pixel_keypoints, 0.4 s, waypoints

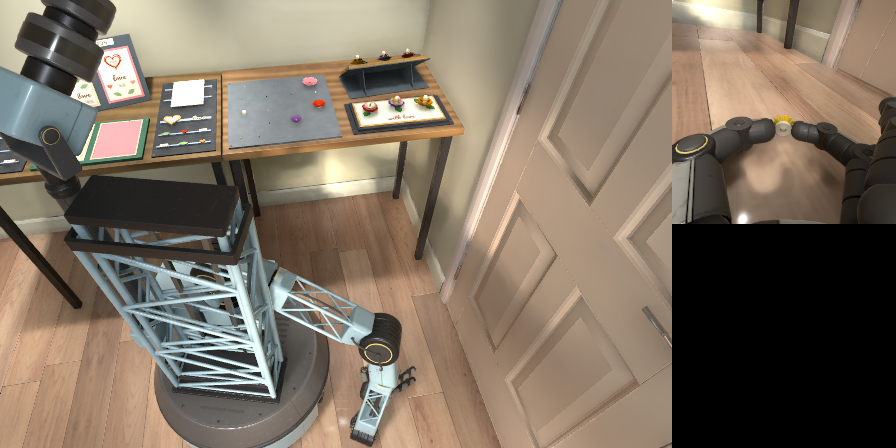R 190 561 1706, 33 -57 75, 94 18 -28, 16, tips 0 -22 158, 30 111 167, 0 18 160, -30 117 164. Camera 1691, 0 -66 -75

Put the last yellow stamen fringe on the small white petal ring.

R539749501543709500550712502t500501500i500501499m500498499r500500500
